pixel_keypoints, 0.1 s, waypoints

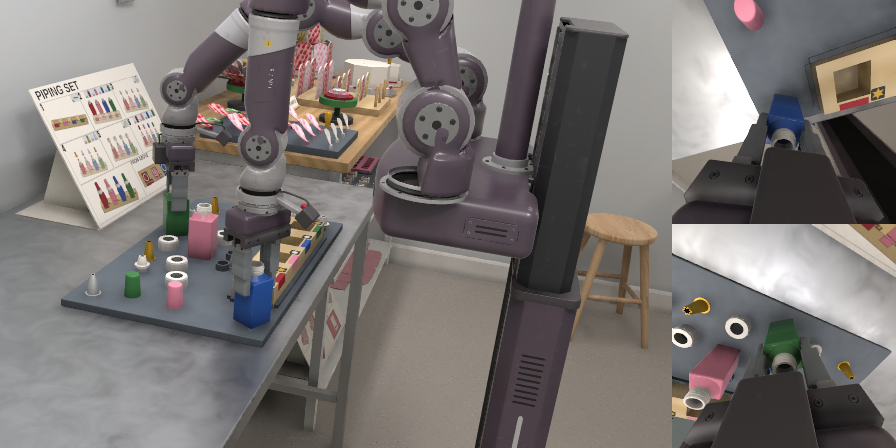R -313 -47 1511, -10 93 35, -36 -36 86, 43. L -126 90 1196, -9 93 35, 66 -20 72, 43. Base. Camera 596, 10 -93 -35

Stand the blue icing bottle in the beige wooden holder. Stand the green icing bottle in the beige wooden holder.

R344343491346440493341426490 L426436495435540494407553496 B500500500
